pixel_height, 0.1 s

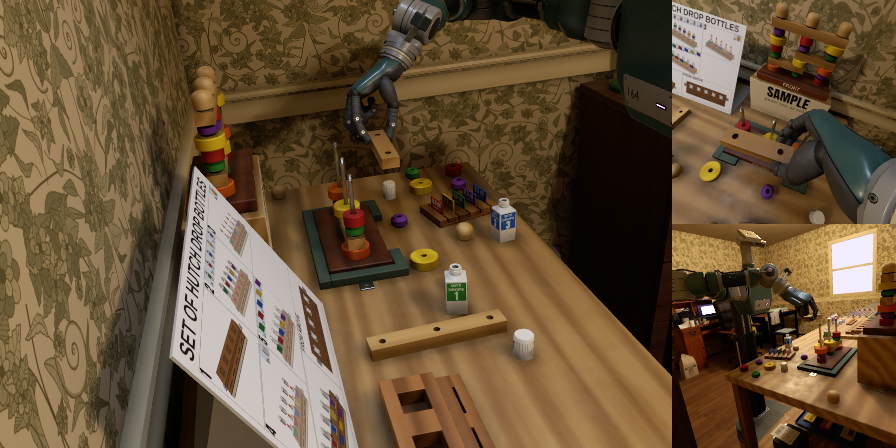R 34 382 1079, 5 91 -40, -99 -1 -15, 25, tips 15 25 124, 24 64 126, 7 65 125, -10 43 56, -22 42 51. Base. Camera 572, -5 45 89, 100 10 0

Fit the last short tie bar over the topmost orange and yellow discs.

R359124201500500500485t503524493i498487496m499491497r500500500l501499501
